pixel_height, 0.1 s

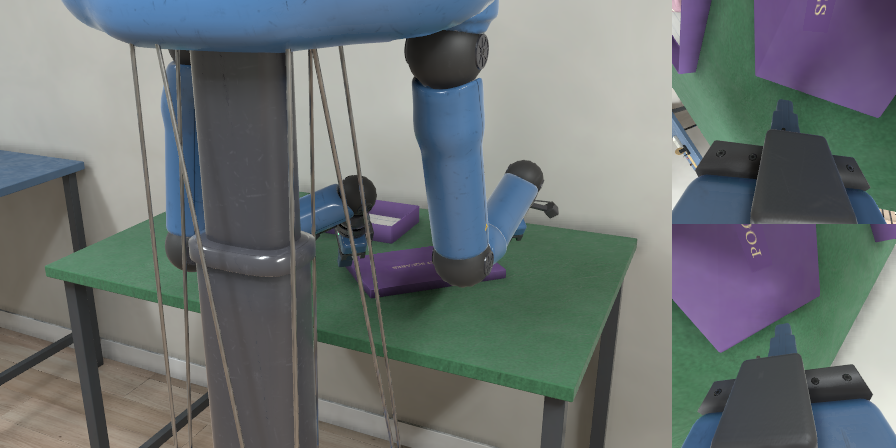R 337 617 1559, -12 83 55, -17 -56 81, 0. L 4 617 1482, -11 83 55, 17 56 -81, 0. Base. Camera 667, -1 34 94, 100 2 0

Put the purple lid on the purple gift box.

R495240050500491500500 L343261050499491500500 B500500500
